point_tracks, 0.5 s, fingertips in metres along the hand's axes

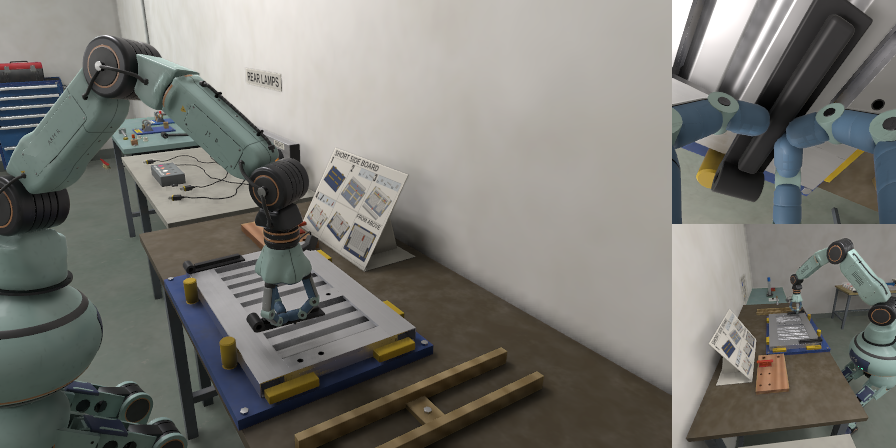R -89 170 889, 0 93 37, 51 32 -80, 9, tips 0 -19 133, 6 7 131, -6 7 131. Base. Camera 1347, -1 -93 -37
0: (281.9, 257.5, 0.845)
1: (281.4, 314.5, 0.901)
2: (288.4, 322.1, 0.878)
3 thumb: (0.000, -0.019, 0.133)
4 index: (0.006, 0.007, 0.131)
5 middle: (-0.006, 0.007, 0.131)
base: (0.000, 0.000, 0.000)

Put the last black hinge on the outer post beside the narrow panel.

0: (285.6, 286.7, 0.776)
1: (286.0, 347.9, 0.828)
2: (291.4, 354.3, 0.812)
3 thumb: (0.000, -0.009, 0.128)
4 index: (0.002, 0.000, 0.126)
5 middle: (-0.001, 0.000, 0.124)
